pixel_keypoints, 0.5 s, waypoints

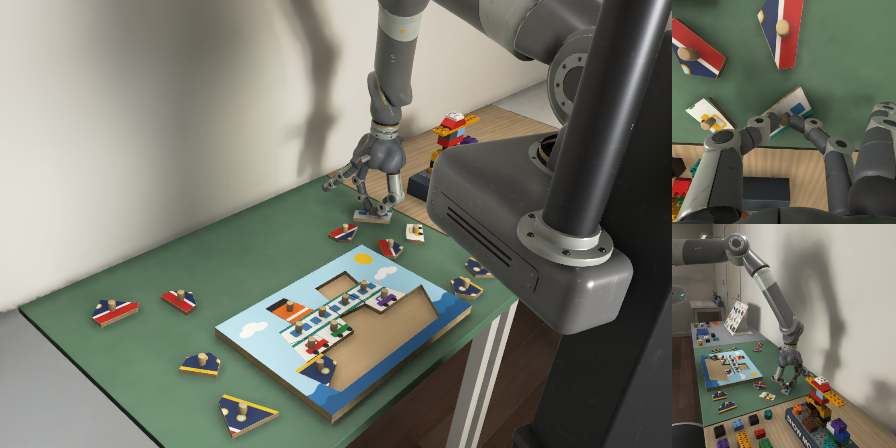R 86 -43 1523, -9 85 52, -74 -40 53, 11, tips 0 -18 176, 30 119 162, 0 16 178, -30 124 157. Base. Camera 782, 9 -85 -52

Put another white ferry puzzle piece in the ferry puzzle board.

R543388487541463489534458485t500510496i500497503m500486494r500493506 B500500500
